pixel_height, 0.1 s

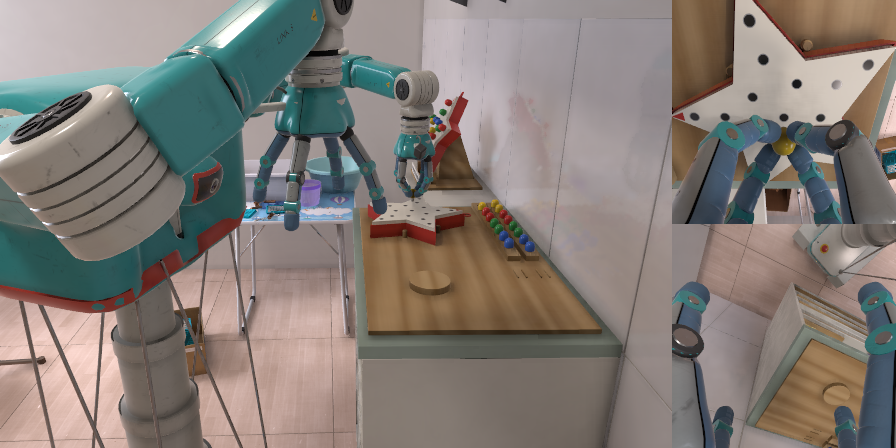R -24 189 579, 0 100 0, 33 0 94, 126, tips 0 -73 123, 72 0 123, 0 72 123, -72 0 123. L 158 345 1098, 0 100 0, -71 0 -70, 12, tips 0 12 122, 12 0 122, 0 -13 122, -13 0 122. Base. Camera 436, -1 36 93, 100 2 0

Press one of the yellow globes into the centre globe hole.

R317197247 L412190091500500500488t500487493i482500489m500519489r519500489 B500500500
